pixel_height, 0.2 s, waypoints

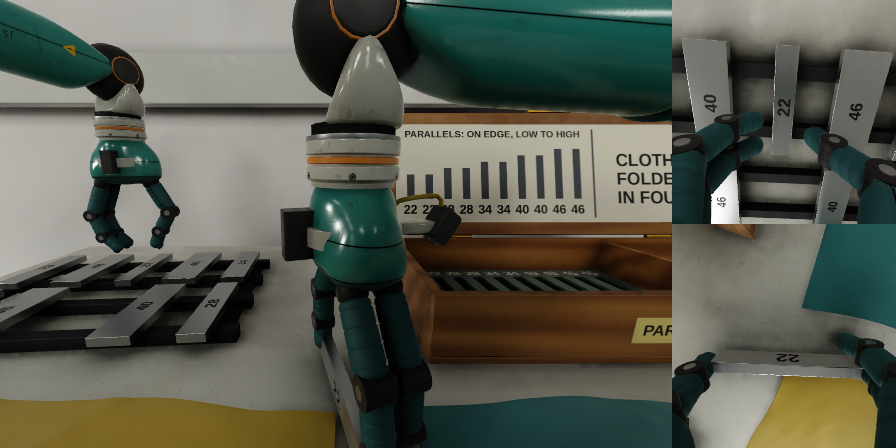R 9 160 182, -1 100 0, 34 0 -94, 106, tips 0 -64 146, 12 50 148, -12 68 146. L -306 114 417, 0 100 1, 100 -1 9, 33, tips 0 25 145, 12 -25 147, -12 -25 146. Base. Head 0 12. Camera 184, 0 21 98, 100 0 0

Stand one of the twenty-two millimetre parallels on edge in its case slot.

R347374028500501500485t500511502i500500500m500480503 L138238070500500500499t500500500i500500500m500501500 B500500500 E501500
